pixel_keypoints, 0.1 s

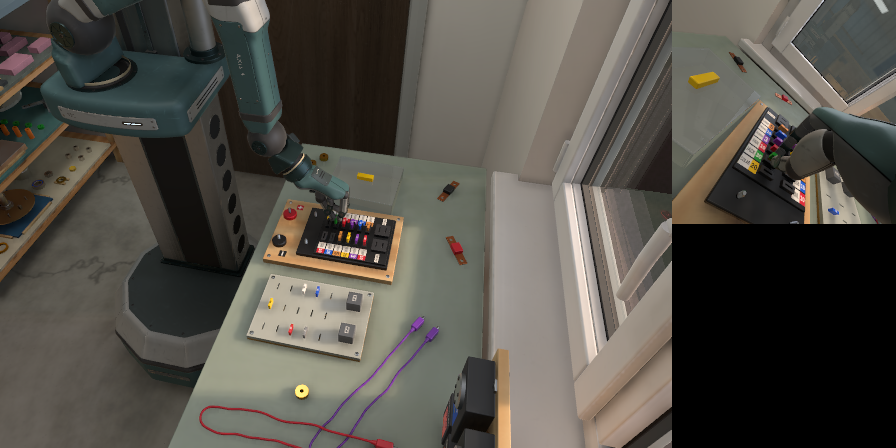R -1 -17 1074, 11 71 69, 94 14 -30, 0, tips 16 41 123, 17 54 125, 7 45 63. Base. Camera 1533, -1 -68 -73

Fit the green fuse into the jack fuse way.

R491427503493488503502490503t505530484i506468481m500500500 B500500500
